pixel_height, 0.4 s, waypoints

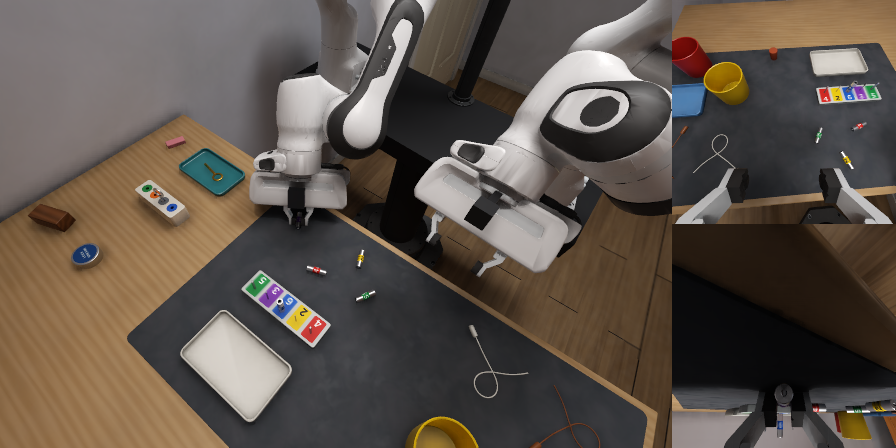R -56 584 414, -2 86 -52, 100 0 -5, 11. L 193 410 240, -47 71 -53, -75 0 66, 60. Camera 600, 3 82 57, 100 -4 0

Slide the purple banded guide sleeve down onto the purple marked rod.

R294209067504541466489 L456250189
